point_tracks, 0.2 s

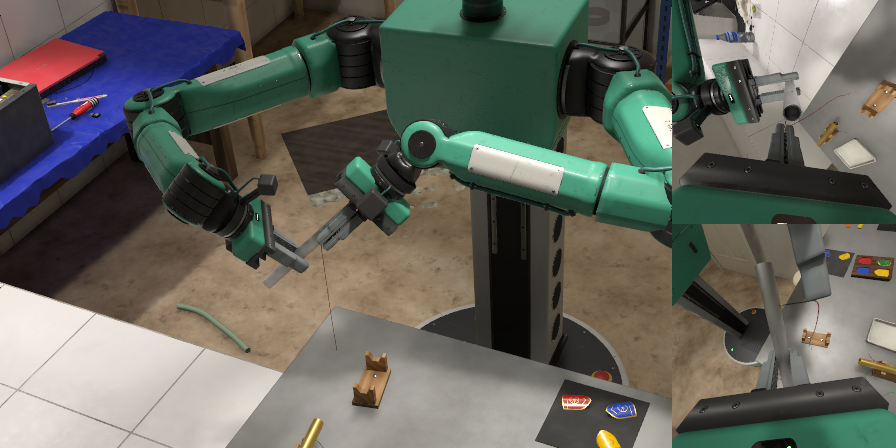R -58 55 1612, 72 48 50, 12 63 -77, 17. L -13 22 1534, -70 66 28, 72 67 21, 2. Camera 1210, -11 -80 -59
0: (239.0, 221.6, 1.552)
1: (296.7, 250.5, 1.627)
2: (298.9, 266.0, 1.598)
10: (383.6, 184.0, 1.500)
11: (331.9, 242.8, 1.537)
12: (321.3, 233.1, 1.532)

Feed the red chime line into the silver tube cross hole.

0: (239.0, 221.6, 1.552)
1: (297.2, 253.9, 1.620)
2: (298.4, 262.3, 1.605)
10: (383.5, 184.0, 1.500)
11: (332.6, 243.5, 1.537)
12: (320.4, 232.3, 1.532)
